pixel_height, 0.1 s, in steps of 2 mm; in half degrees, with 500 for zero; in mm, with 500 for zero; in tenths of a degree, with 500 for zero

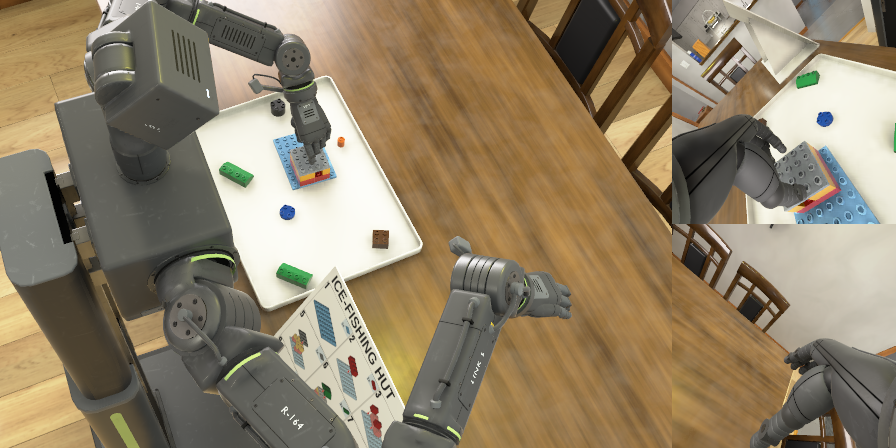R 301 1181 523, 0 100 0, 93 0 36, 81, tips 13 -10 103, 18 89 104, 3 90 105, -11 90 102, -24 88 86. L -9 1532 1014, 1 100 0, -42 0 91, 28, tips 12 -11 104, 12 -68 106, 6 -37 62, -8 -33 55, -18 -33 50. Base. Camera 2377, 3 88 48, 100 -3 0

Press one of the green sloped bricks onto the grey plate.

R521307598500500500500 L286150421499485501523t500516500i500485500m500500500r500500499l500500500 B500500500
